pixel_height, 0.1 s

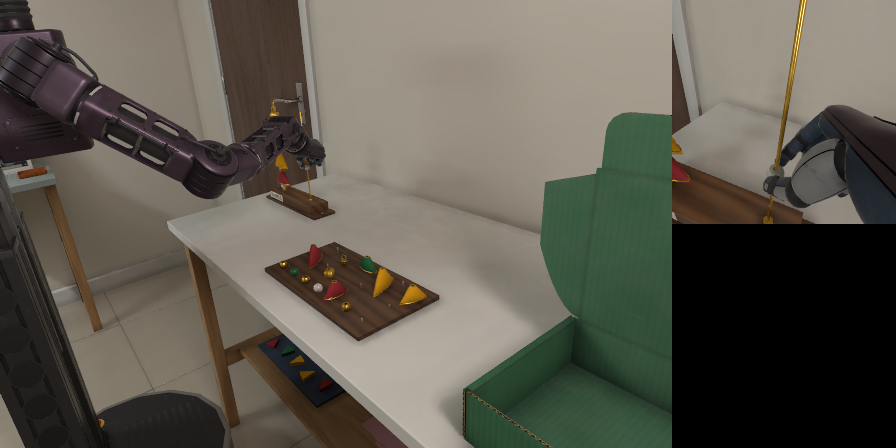R -109 322 1234, -24 82 52, 81 -12 57, 4, tips 13 28 105, 13 52 105, 6 37 55, -8 35 49, -18 34 45. Base. Camera 458, -3 38 93, 100 9 0

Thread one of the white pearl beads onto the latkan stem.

R308181087500500500496t502510497i501490497m500501499r500501499l500501499 B500500500
